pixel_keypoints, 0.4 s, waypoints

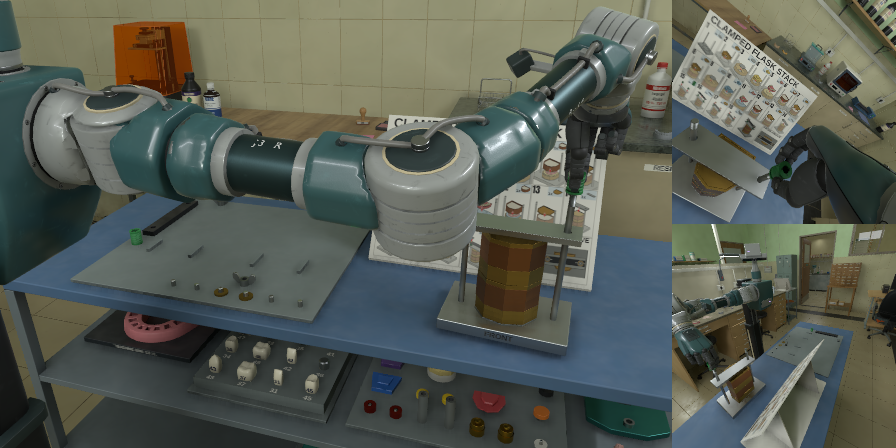R 343 -66 809, 2 91 41, 40 -38 83, 16, tips 15 31 124, 23 62 125, 7 63 125, -10 43 56, -22 42 51. Base. Camera 1397, -2 -91 -41

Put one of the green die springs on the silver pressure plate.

R750311504735440511736433496t501514496i499494498m500493497r500499500l501499501 B500500500
